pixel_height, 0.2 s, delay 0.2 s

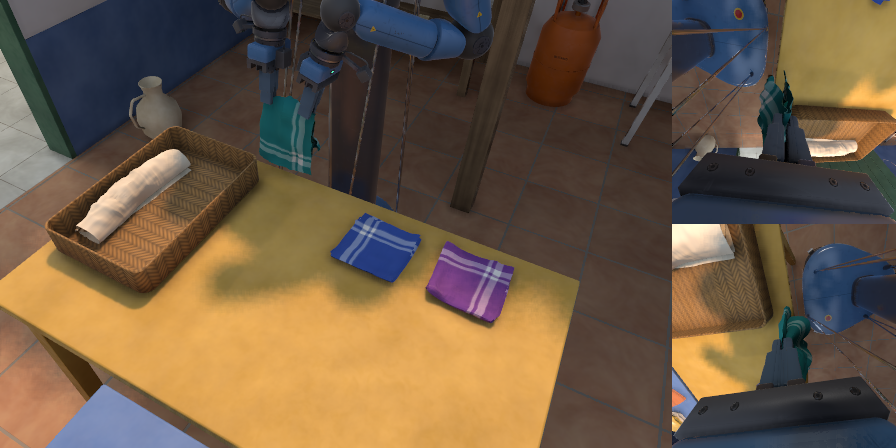R -139 619 977, -9 98 -15, 47 18 87, 3. L -51 620 930, -30 95 -4, -47 -18 -87, 8. Base. Camera 810, 1 72 69, 100 -2 0

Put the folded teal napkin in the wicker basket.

R266096191500500500498 L305109190500500500496 B502488500
